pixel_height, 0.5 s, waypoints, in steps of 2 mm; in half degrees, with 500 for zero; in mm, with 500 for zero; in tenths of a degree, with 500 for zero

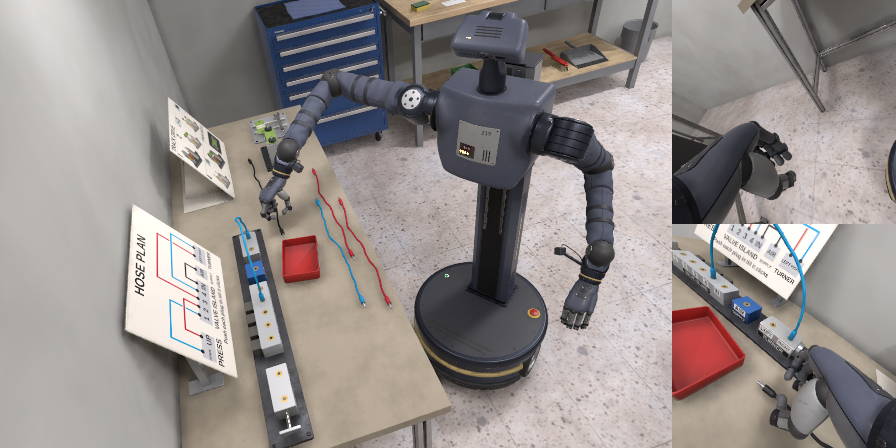R -326 1029 1235, 12 97 -19, -86 0 -52, 12, tips 18 28 106, 17 66 108, 6 43 74, -10 40 67, -21 40 59. L 533 1277 923, 0 100 0, 62 0 78, 15, tips 15 -32 124, 21 -62 125, 4 -62 126, -12 -63 122, -28 -65 109. Base. Camera 1936, -9 66 75, 99 13 0

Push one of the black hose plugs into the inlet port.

R281222441483516491501t500500500i500501500m500500500r500500500l500500500 L568318330500500500501t500501501i500500500m500500500r500500500l500500500 B500500500
